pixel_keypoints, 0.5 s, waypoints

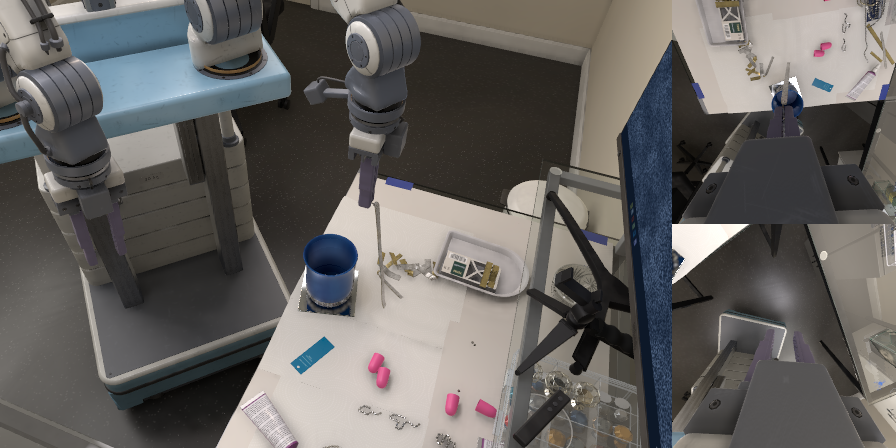R -315 36 735, -10 71 69, -81 34 -47, 28. L 44 -40 774, -3 66 75, -35 69 -63, 2. Camera 808, 3 -67 -75

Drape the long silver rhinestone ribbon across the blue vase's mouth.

R251438500288529500253548500 L466368561465466556470455552
